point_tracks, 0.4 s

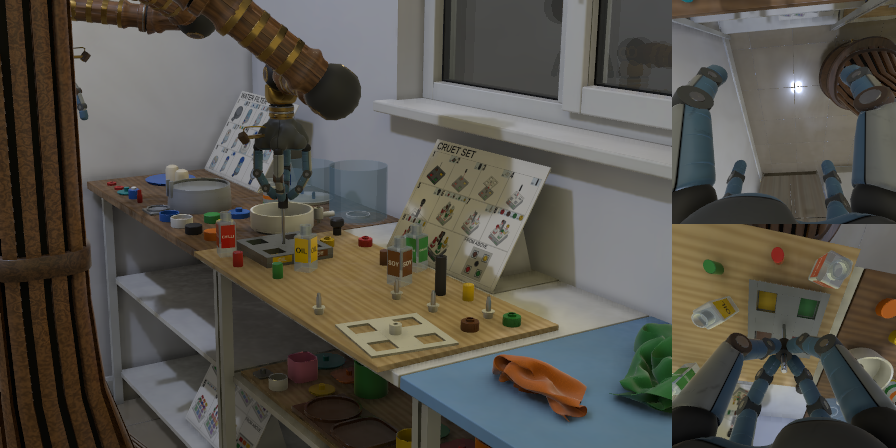R -127 -75 2406, 0 97 25, 10 -25 96, 19, tips 0 -19 178, 19 0 178, 0 20 178, -20 0 178. L -771 -300 2699, 0 97 25, 94 8 -32, 195, tips 0 110 179, 110 0 179, 0 -110 179, -110 0 179. Base. Camera 698, 0 -97 -25
0: (281.0, 141.8, 2.376)
1: (280.5, 193.3, 2.387)
2: (283.0, 189.7, 2.425)
3: (0.000, -0.019, 0.178)
4: (0.019, 0.000, 0.178)
5: (0.000, 0.020, 0.178)
6: (-0.020, 0.000, 0.178)
10: (43.8, 66.0, 2.668)
11: (81.8, 113.1, 2.665)
12: (13.1, 109.1, 2.733)
13: (0.000, 0.110, 0.179)
14: (0.110, 0.000, 0.179)
15: (0.000, -0.110, 0.179)
16: (-0.110, 0.000, 0.179)
base: (0.000, 0.000, 0.000)

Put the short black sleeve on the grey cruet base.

0: (281.4, 169.3, 2.392)
1: (281.4, 219.5, 2.411)
2: (283.0, 217.0, 2.434)
3: (0.000, -0.012, 0.174)
4: (0.008, 0.001, 0.172)
5: (-0.001, 0.007, 0.172)
6: (-0.008, 0.000, 0.172)
